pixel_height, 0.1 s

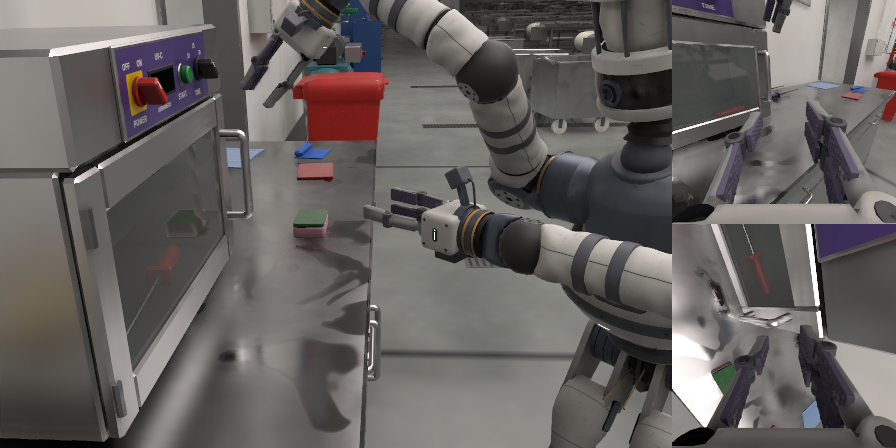R -127 140 1039, -63 77 8, -73 -62 28, 36. L 71 296 862, -69 2 72, 72 0 69, 50. Camera 465, -1 35 94, 100 2 0

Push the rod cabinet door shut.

R272083333500500499518 L387208168
